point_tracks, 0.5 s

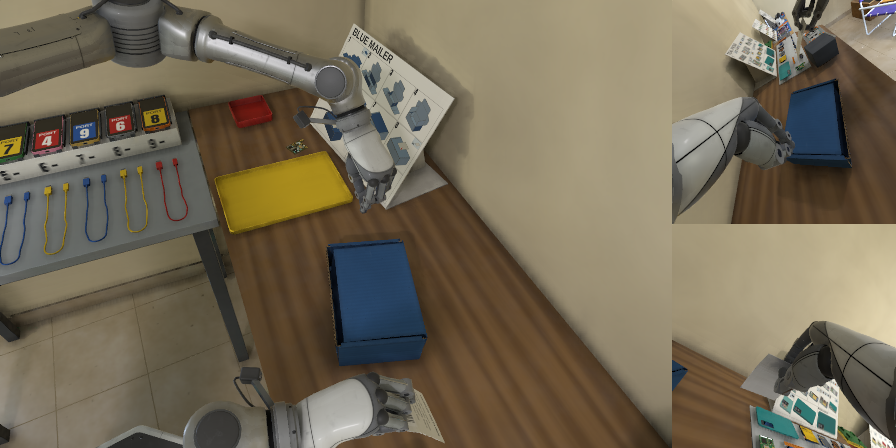R 86 241 595, 73 34 59, 65 -60 -46, 0, tips 19 49 120, 19 60 123, 7 48 68, -11 47 60. L 56 -41 875, 0 67 74, -59 -60 55, 0, tips 19 -51 131, 25 -58 136, 5 -41 128, -11 -47 60. Base. Camera 795, -1 -68 -74
0: (333.7, 395.9, 0.524)
1: (395.1, 409.1, 0.600)
2: (406.1, 402.9, 0.591)
3: (0.019, 0.049, 0.120)
4: (0.019, 0.060, 0.123)
5: (0.007, 0.048, 0.068)
6: (-0.011, 0.047, 0.060)
10: (367.4, 152.7, 0.786)
11: (361.0, 198.6, 0.881)
12: (367.4, 204.6, 0.870)
13: (0.019, -0.051, 0.131)
14: (0.025, -0.058, 0.136)
15: (0.005, -0.041, 0.128)
16: (-0.011, -0.047, 0.060)
base: (0.000, 0.000, 0.000)

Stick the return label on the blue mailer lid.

0: (337.0, 299.1, 0.604)
1: (391.9, 326.4, 0.675)
2: (401.8, 320.5, 0.664)
3: (0.019, 0.065, 0.112)
4: (0.024, 0.038, 0.107)
6: (-0.011, 0.046, 0.061)
10: (367.3, 152.5, 0.787)
11: (360.8, 198.4, 0.881)
12: (367.2, 204.4, 0.870)
13: (0.022, -0.079, 0.115)
14: (0.021, -0.036, 0.126)
15: (0.005, -0.039, 0.127)
16: (-0.011, -0.046, 0.061)
